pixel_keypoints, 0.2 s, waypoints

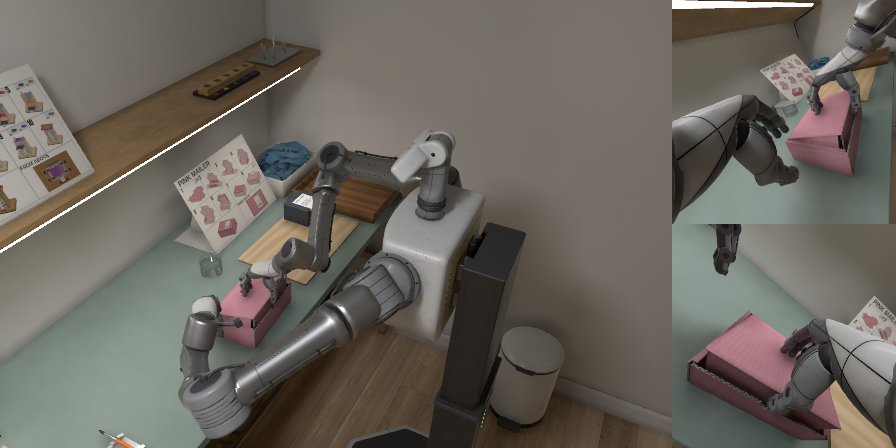R -235 221 1843, -9 80 60, -91 -31 26, 75, tips 11 7 134, 25 96 136, 6 99 135, -11 97 132. L -327 271 1681, 10 51 85, 34 79 -51, 56, tips 13 -14 134, 25 -87 135, 7 -87 135, -12 -88 131. Base. Camera 2171, 2 -82 -58

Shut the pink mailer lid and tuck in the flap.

R423563502434613501411601500t500511500i500495500m500495501r500500500 L371617500386663499379623501t500500500i500500500m500500500r500500500 B500500500
